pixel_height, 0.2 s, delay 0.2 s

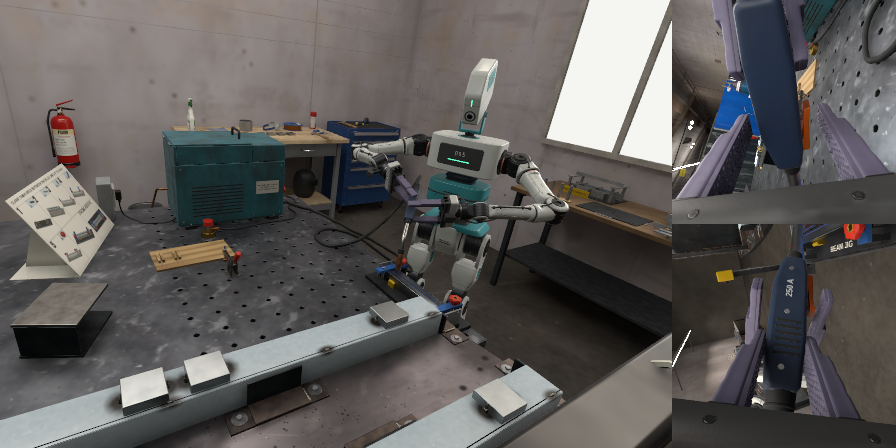R 343 454 1391, 46 33 -82, 10 90 42, 39. L 329 486 1332, -99 11 4, 12 91 40, 70. Base. Camera 719, 4 39 92, 100 -10 0

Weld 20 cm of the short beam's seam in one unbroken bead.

R412197268499500499483 L409211233500500500471 B500500500
